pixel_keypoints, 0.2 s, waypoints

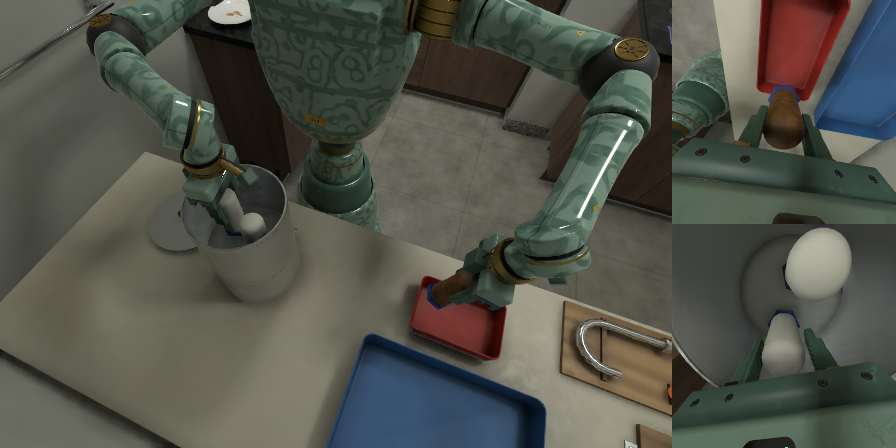R -215 -35 669, 0 53 85, -23 83 -51, 55. L 232 115 626, -25 42 87, -39 78 -49, 45. Base. Camera 773, 0 -53 -85

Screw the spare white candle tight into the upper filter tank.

R372412501399450501384495501 L667561499620610503626572495 B500500500
